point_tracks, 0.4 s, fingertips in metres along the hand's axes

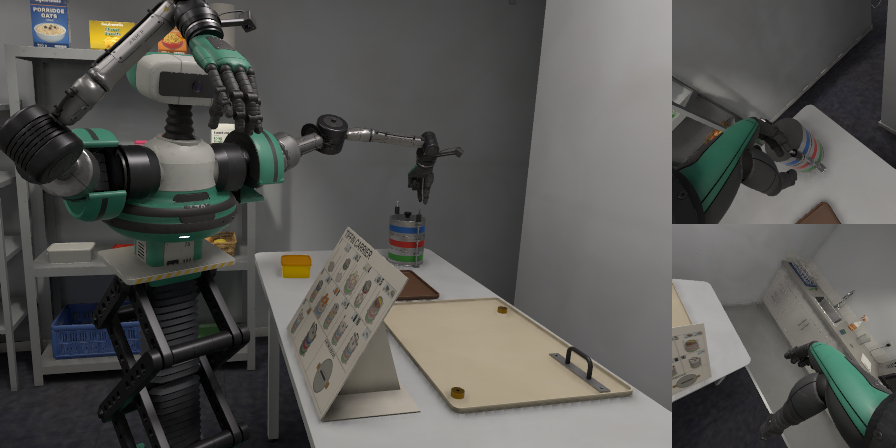R -161 -157 867, -3 98 21, 68 18 -71, 96, tips 15 -12 123, 21 106 124, 4 106 125, -13 107 122, -28 104 102. L 301 -86 1892, -2 97 22, 6 22 -97, 26, tips 15 -26 125, 24 -67 126, 6 -67 125, -10 -40 66, -21 -39 60. Base. Camera 1312, 3 -98 -21
0: (231.8, 42.6, 0.842)
1: (212.9, 121.1, 0.908)
2: (253.5, 124.7, 0.826)
3 thumb: (0.015, -0.012, 0.123)
4 index: (0.021, 0.106, 0.124)
5 middle: (0.004, 0.106, 0.125)
6 ring: (-0.013, 0.107, 0.122)
7 little: (-0.028, 0.104, 0.102)
10: (425.0, 162.8, 1.866)
11: (424.6, 199.1, 1.870)
12: (421.7, 196.7, 1.915)
13 thumb: (0.015, -0.026, 0.125)
14 index: (0.024, -0.067, 0.126)
15 middle: (0.006, -0.067, 0.125)
16 ring: (-0.010, -0.040, 0.066)
17 little: (-0.021, -0.039, 0.060)
base: (0.000, 0.000, 0.000)

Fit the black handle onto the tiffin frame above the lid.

0: (231.6, 42.7, 0.840)
1: (212.7, 121.4, 0.907)
2: (253.4, 125.1, 0.825)
10: (425.1, 162.6, 1.864)
11: (424.7, 199.0, 1.869)
12: (421.8, 196.5, 1.913)
17 little: (-0.022, -0.040, 0.060)
base: (0.059, -0.035, 0.002)
